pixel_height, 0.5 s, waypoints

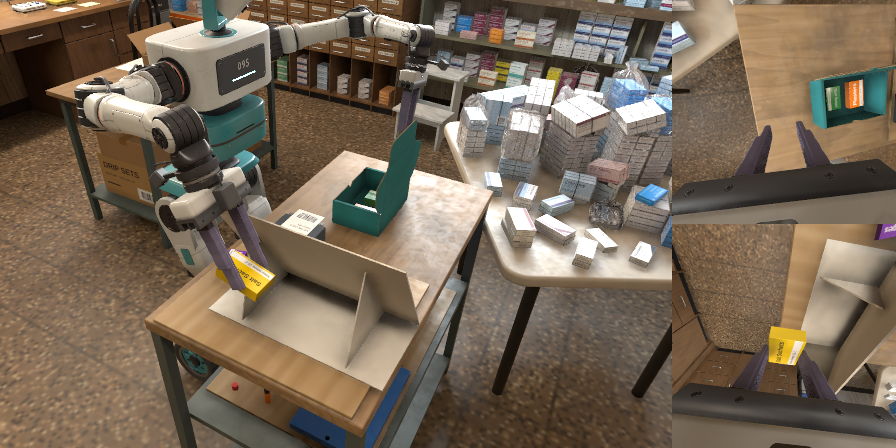R -132 563 648, 37 91 -20, 48 0 88, 53. L 231 639 1432, -10 98 -19, -45 -21 -87, 45. Base. Camera 811, 2 58 82, 100 -3 0

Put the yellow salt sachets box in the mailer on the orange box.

R254188350505502509498 L404124172 B500500500
